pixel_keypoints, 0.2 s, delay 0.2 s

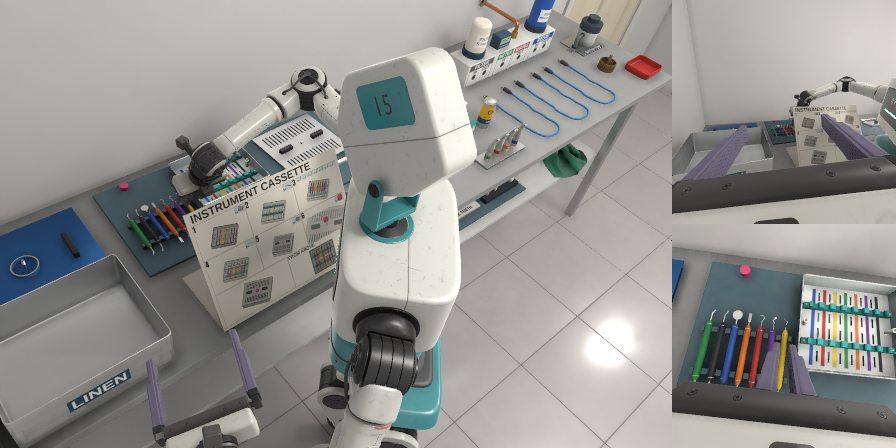R -386 -66 1603, -38 31 87, 78 -39 48, 14. L -233 213 994, -34 -67 66, 93 -33 15, 128. Base. Camera 2093, 11 -67 -73

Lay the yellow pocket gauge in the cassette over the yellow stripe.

R363442505349471504361463504 L373788500
